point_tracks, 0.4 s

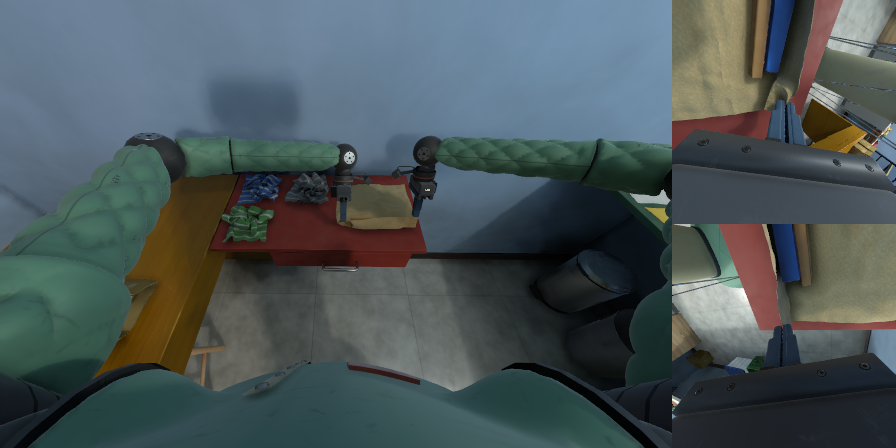R 278 -40 781, 0 86 51, 1 -51 86, 0. L 26 -21 803, 0 95 31, -1 31 -95, 2. Base. Head 0 52. Camera 1432, 0 -61 -79
0: (421.6, 178.5, 0.719)
1: (415.6, 213.0, 0.772)
2: (413.9, 210.3, 0.789)
10: (342.8, 183.5, 0.766)
11: (342.4, 218.0, 0.792)
12: (342.3, 216.3, 0.813)
base: (0.000, 0.000, 0.000)
head: (-0.001, 0.900)

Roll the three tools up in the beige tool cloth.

0: (417.6, 175.2, 0.754)
1: (413.2, 209.5, 0.796)
2: (411.5, 207.5, 0.814)
10: (342.7, 182.0, 0.792)
11: (342.4, 215.9, 0.806)
12: (342.3, 215.0, 0.826)
head: (0.001, 0.899)
